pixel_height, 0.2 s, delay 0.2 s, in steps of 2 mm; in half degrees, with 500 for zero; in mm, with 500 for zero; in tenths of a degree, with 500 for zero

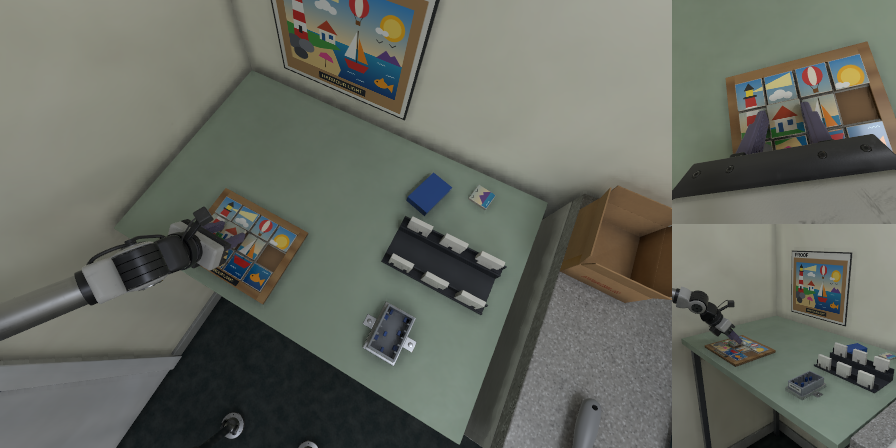R -247 668 242, 31 78 54, 87 0 -50, 47. Base. Camera 1561, -1 93 36, 100 1 0

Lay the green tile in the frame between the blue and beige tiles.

R229231445500499500489 B500500500
